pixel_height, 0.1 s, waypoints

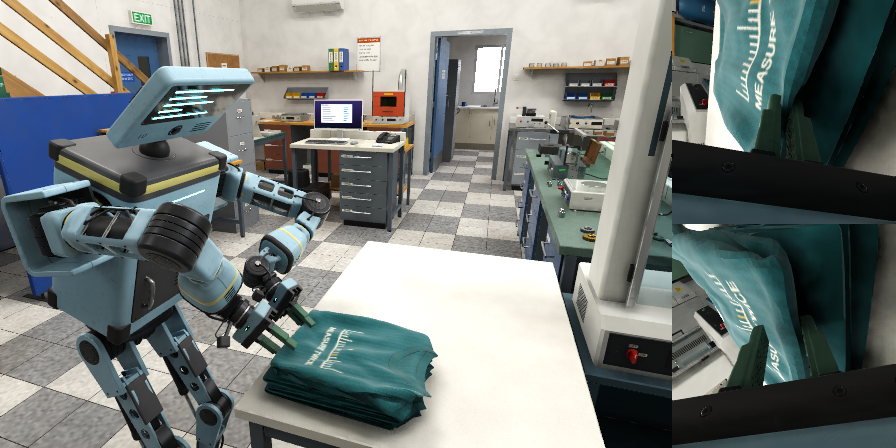R -123 607 865, 77 63 -12, -60 77 21, 32. L -79 611 975, 71 51 -48, -49 85 18, 7. Base. Camera 696, 0 32 95, 100 1 0

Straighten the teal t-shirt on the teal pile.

R288347091499500497500 L308323087500500500493 B500500500
